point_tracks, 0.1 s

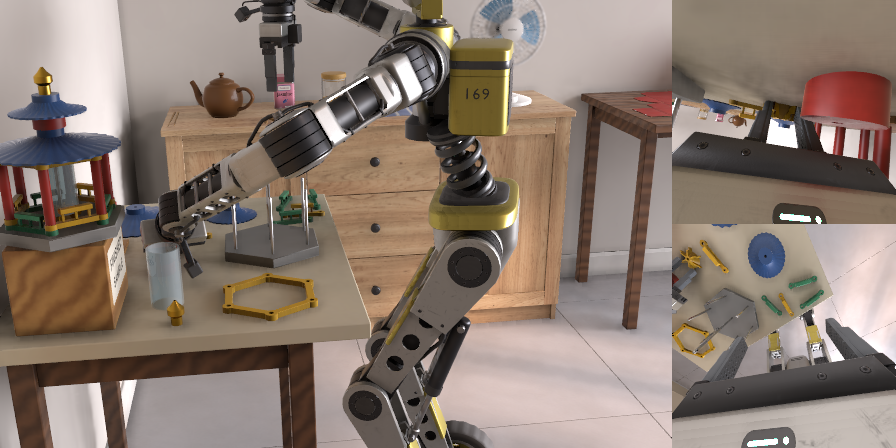R -114 -296 1671, 2 95 33, 23 -32 92, 110. L -317 47 1545, -25 32 91, -94 13 -31, 31. Base. Camera 1358, -2 -94 -33
0: (277.1, 20.0, 1.632)
1: (270.1, 84.9, 1.612)
2: (288.9, 74.8, 1.731)
10: (173.2, 227.5, 1.435)
11: (155.2, 249.5, 1.537)
12: (182.2, 245.7, 1.553)
base: (0.000, 0.000, 0.000)

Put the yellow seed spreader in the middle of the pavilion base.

10: (172.5, 220.6, 1.431)
11: (157.4, 242.7, 1.535)
12: (179.1, 239.8, 1.547)
